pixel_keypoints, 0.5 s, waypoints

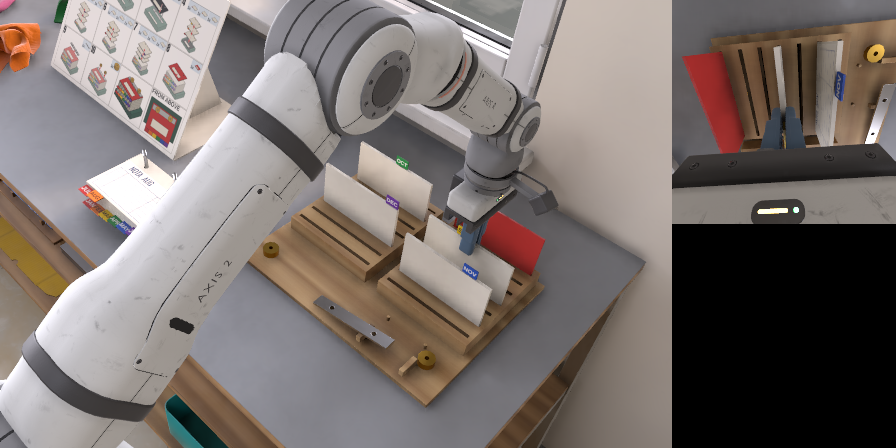R 196 28 1013, -6 71 70, -69 48 -54, 4. Camera 826, 6 -71 -70

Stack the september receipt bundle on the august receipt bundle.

R638375447632472450624483452
